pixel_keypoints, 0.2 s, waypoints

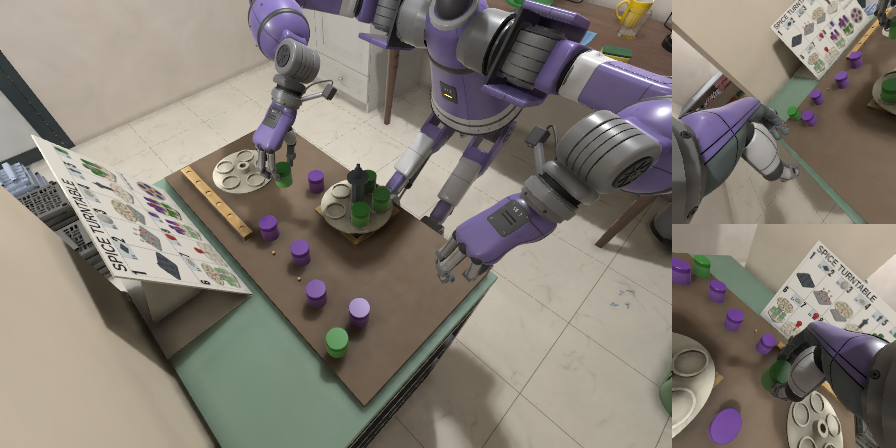R -122 -125 768, 3 62 78, -60 63 -48, 34, tips 15 22 124, 24 70 126, 7 71 125, -10 40 59. L 197 61 515, 3 62 79, 94 -29 19, 50, tips 15 -14 124, 24 -79 125, 7 -79 125, -10 -40 66. Base. Camera 652, -3 -62 -79

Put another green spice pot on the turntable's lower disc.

R462344493473405490462420499t501512498i499493499m500495499r500501497 L655483500647549499609569500t500500500i500501500m500500500r500500499 B500500500
